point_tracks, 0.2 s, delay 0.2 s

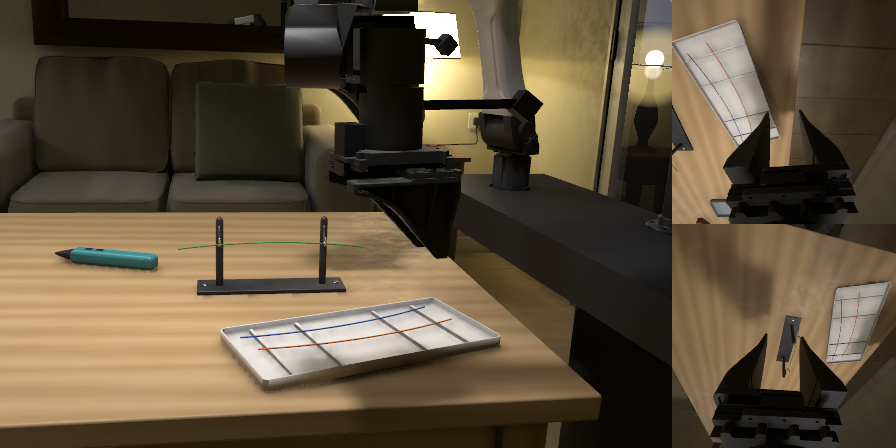R 61 -129 1011, -9 97 21, 26 23 -94, 44. L 90 16 687, -1 97 22, 31 21 -93, 40. Camera 329, 4 -97 -24
0: (388.4, 41.6, 0.985)
1: (372.2, 127.6, 1.041)
2: (386.6, 132.6, 0.980)
10: (435.0, 111.7, 0.660)
11: (444.5, 247.4, 0.659)
12: (417.3, 232.4, 0.715)

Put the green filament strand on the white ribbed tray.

0: (349.0, 72.2, 0.956)
1: (328.0, 158.5, 1.004)
2: (336.0, 164.4, 0.956)
10: (426.2, 145.4, 0.645)
11: (432.7, 282.1, 0.652)
12: (407.9, 267.2, 0.695)
